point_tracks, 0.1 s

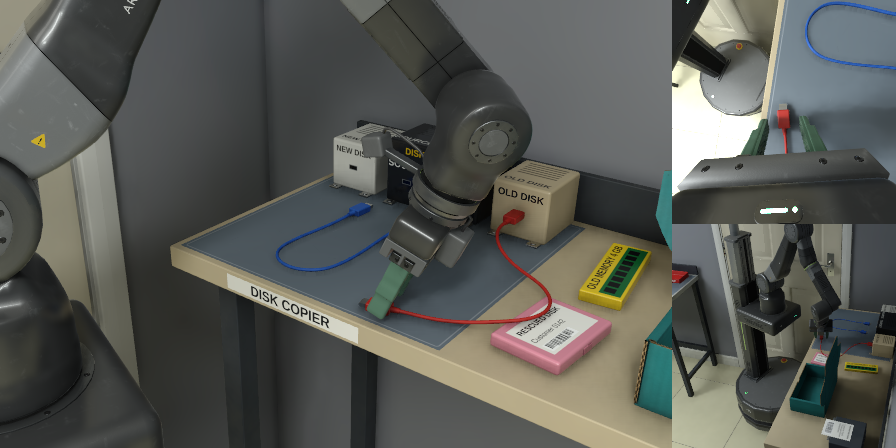R 58 76 865, -36 77 53, 42 -37 83, 44. Camera 454, 0 -91 -42
0: (435.3, 207.5, 0.801)
1: (377.0, 306.4, 0.839)
2: (398.5, 280.2, 0.891)

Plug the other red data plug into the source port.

0: (431.4, 213.5, 0.806)
1: (381.4, 303.2, 0.860)
2: (389.4, 293.2, 0.880)
